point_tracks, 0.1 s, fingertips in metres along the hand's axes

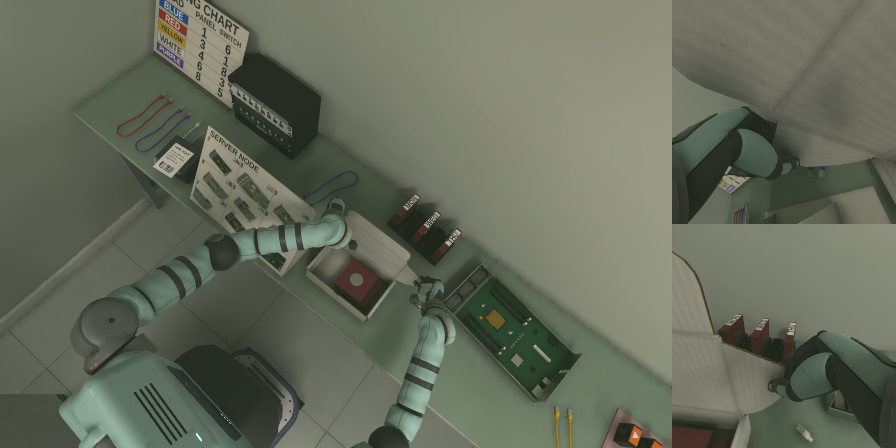R 239 167 1176, -46 -19 87, 80 -51 31, 0, tips 13 33 105, 18 43 105, 3 46 105. L -17 -33 1228, -31 17 93, -33 90 -27, 0, tips 12 -32 104, 17 -42 104, 3 -47 106. Base. Camera 2149, 10 -39 -92
0: (446.5, 295.0, 1.072)
1: (415.0, 282.5, 1.173)
2: (420.1, 278.6, 1.179)
3 thumb: (0.013, 0.033, 0.105)
4 index: (0.018, 0.043, 0.105)
5 middle: (0.003, 0.046, 0.105)
10: (342.5, 203.5, 1.116)
11: (328.3, 215.0, 1.225)
12: (330.5, 209.1, 1.231)
13 thumb: (0.012, -0.032, 0.104)
14 index: (0.017, -0.042, 0.104)
15 middle: (0.003, -0.047, 0.106)
base: (0.000, 0.000, 0.000)

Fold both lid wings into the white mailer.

0: (446.0, 296.1, 1.071)
1: (414.8, 282.8, 1.172)
2: (420.0, 279.0, 1.178)
3 thumb: (0.016, 0.057, 0.094)
4 index: (0.017, 0.029, 0.098)
5 middle: (0.003, 0.039, 0.101)
10: (342.5, 203.7, 1.116)
11: (328.2, 215.4, 1.225)
12: (330.2, 209.4, 1.230)
13 thumb: (0.015, -0.054, 0.094)
14 index: (0.016, -0.030, 0.098)
15 middle: (0.004, -0.036, 0.101)
